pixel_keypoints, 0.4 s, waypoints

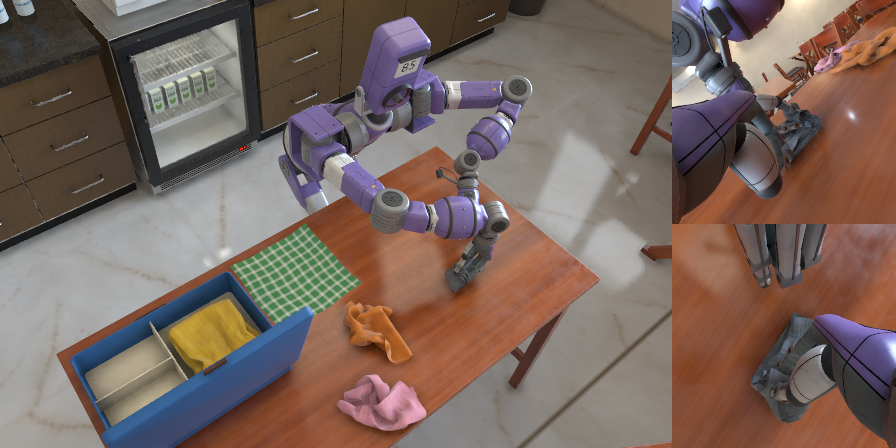R 365 136 1791, -58 77 27, 56 13 82, 5, tips 15 32 125, 22 52 126, 4 52 126, -13 47 121. L 383 33 1850, -3 91 42, -2 -42 91, 0, tips 21 -44 80, 17 -48 125, 6 -43 74, -10 -40 66. Base. Camera 1486, 3 -64 -77

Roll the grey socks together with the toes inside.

R647519497622566505625566500t501516495i498490496m500495498r500500500 L628460500t500500500i500500500m500500501r500500500 B500500500
